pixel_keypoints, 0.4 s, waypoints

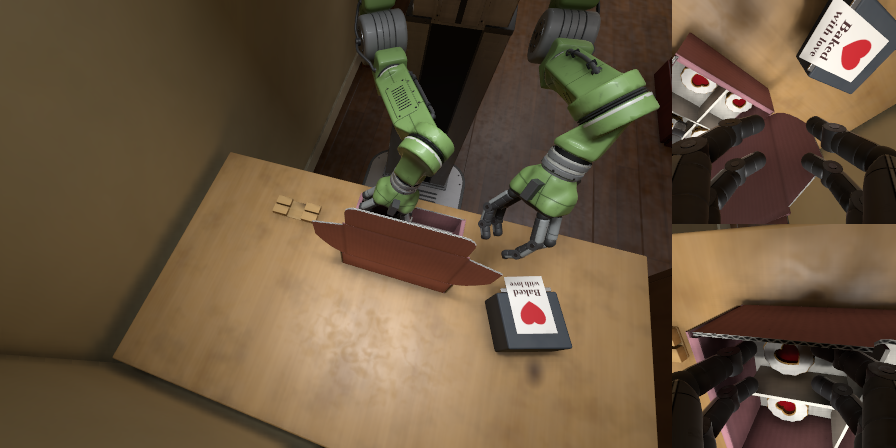R 106 -12 789, -20 47 86, 93 36 2, 45, tips 19 -30 147, 18 31 146, -18 33 147, -18 -32 147. L 304 30 593, -25 74 62, 45 66 -61, 35, tips 18 26 146, 18 -25 146, -18 -24 146, -18 24 146. Base. Camera 1561, -6 -43 -90

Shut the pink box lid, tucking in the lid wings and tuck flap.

R558420406524464416555476419t500499500m500499500r500501500 L721463365670546427660508421t500499500i500500500m500499500r500500500 B500500500
